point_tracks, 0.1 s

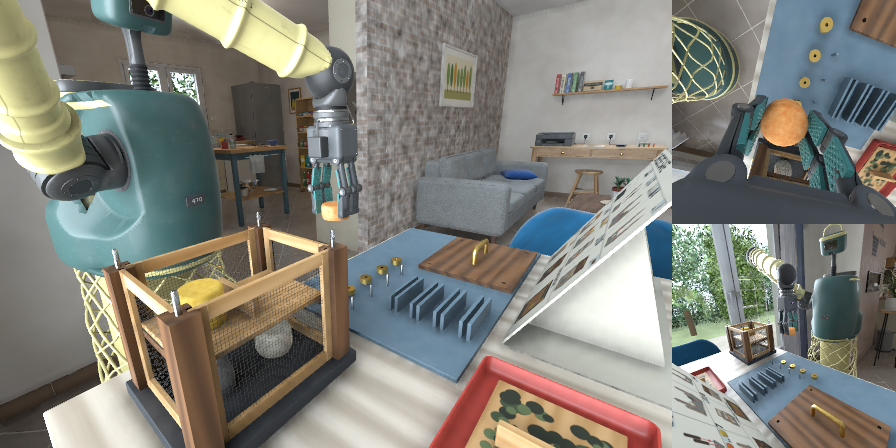R -2 -37 620, 4 96 29, 76 16 -63, 53. Base. Camera 328, -3 -96 -29
0: (331.3, 139.9, 0.585)
1: (320.5, 201.6, 0.643)
2: (348.8, 206.1, 0.597)
base: (0.000, 0.000, 0.000)

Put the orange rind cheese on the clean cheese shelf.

0: (320.3, 123.1, 0.539)
1: (310.0, 191.3, 0.595)
2: (338.5, 195.2, 0.551)
